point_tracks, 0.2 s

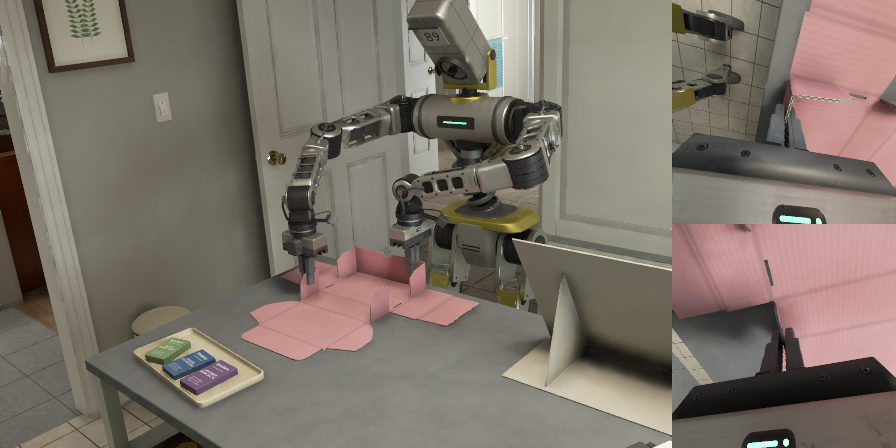R -69 136 1682, 8 94 32, 74 15 -65, 6. L 192 111 1694, 9 95 31, -67 29 -68, 3. Base. Camera 1561, -9 -95 -31
0: (302.6, 232.2, 1.644)
1: (303.6, 276.6, 1.691)
2: (311.1, 278.8, 1.674)
10: (409.2, 221.9, 1.657)
11: (409.1, 268.9, 1.686)
12: (414.5, 265.9, 1.702)
base: (0.000, 0.000, 0.000)

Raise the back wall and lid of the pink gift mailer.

0: (302.6, 232.2, 1.645)
1: (304.0, 276.7, 1.690)
2: (310.7, 278.7, 1.675)
10: (409.2, 222.0, 1.657)
11: (409.4, 268.7, 1.687)
12: (414.2, 266.1, 1.701)
